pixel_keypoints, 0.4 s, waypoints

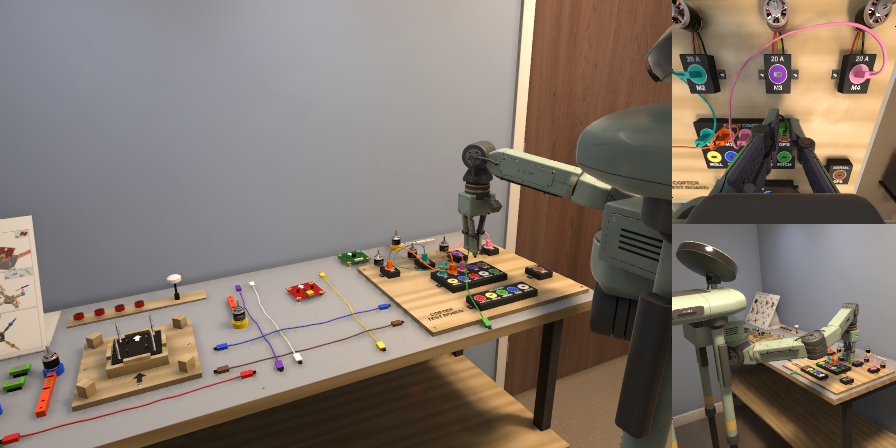R 378 56 1254, 4 95 31, 93 -15 34, 12. Base. Camera 539, -5 -95 -31

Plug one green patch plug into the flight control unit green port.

R651458457644524459652523457 B500500500
